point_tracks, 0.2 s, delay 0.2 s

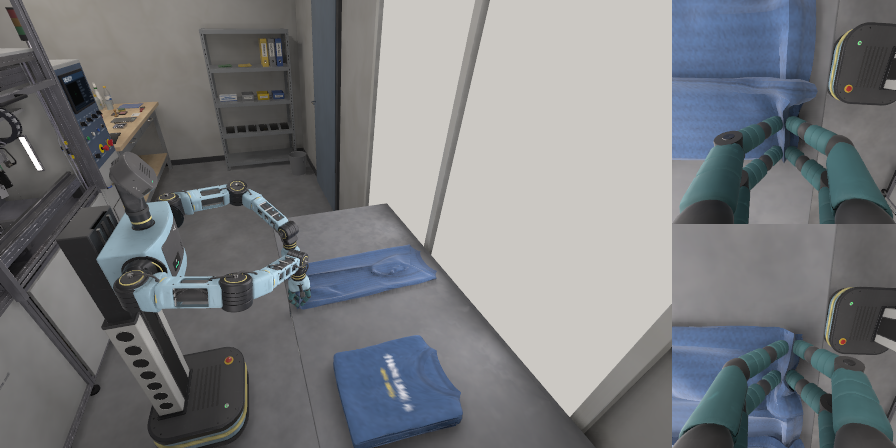R -148 316 1271, -1 83 56, -96 15 -24, 2, tips 19 -2 130, 19 16 131, -19 8 131, -19 -10 130. L -203 210 1426, 0 83 56, -96 16 -23, 1, tips 19 9 130, 19 -8 131, -19 -8 131, -19 9 131. Base. Camera 1810, 1 -83 -56
0: (297.6, 278.1, 1.204)
1: (302.0, 298.7, 1.273)
2: (296.8, 299.8, 1.268)
3: (0.019, -0.002, 0.130)
4: (0.019, 0.016, 0.131)
5: (-0.019, 0.008, 0.131)
6: (-0.019, -0.010, 0.130)
10: (289.3, 248.0, 1.359)
11: (289.2, 268.7, 1.424)
12: (293.6, 267.8, 1.429)
13: (0.019, 0.009, 0.130)
14: (0.019, -0.008, 0.131)
15: (-0.019, -0.008, 0.131)
16: (-0.019, 0.009, 0.131)
base: (0.000, 0.000, 0.000)

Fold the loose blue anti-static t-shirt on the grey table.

0: (298.1, 278.7, 1.206)
1: (302.2, 299.3, 1.275)
2: (297.4, 300.3, 1.271)
3: (0.019, 0.023, 0.112)
4: (0.019, -0.024, 0.104)
5: (-0.019, -0.032, 0.099)
6: (-0.019, 0.028, 0.102)
10: (289.9, 248.5, 1.362)
11: (289.7, 269.0, 1.427)
12: (294.0, 268.2, 1.432)
13: (0.019, -0.019, 0.113)
14: (0.019, 0.031, 0.100)
15: (-0.019, 0.031, 0.100)
16: (-0.019, -0.029, 0.101)
